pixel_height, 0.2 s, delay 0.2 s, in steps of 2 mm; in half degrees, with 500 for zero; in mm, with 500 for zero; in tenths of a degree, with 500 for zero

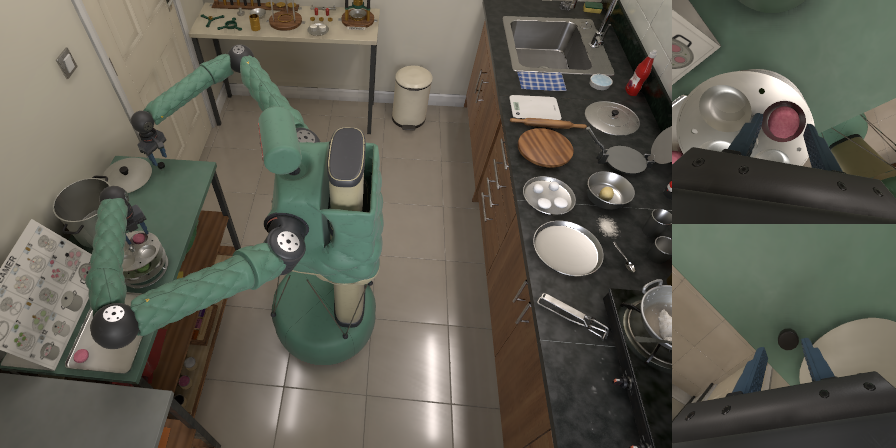R -807 1435 1450, 0 100 -1, -50 -1 -86, 48. L -757 1363 982, 0 100 -1, 76 1 65, 58. Base. Camera 2274, -2 80 60, 100 2 0

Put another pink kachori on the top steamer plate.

R158158419 L140231465 B500500500
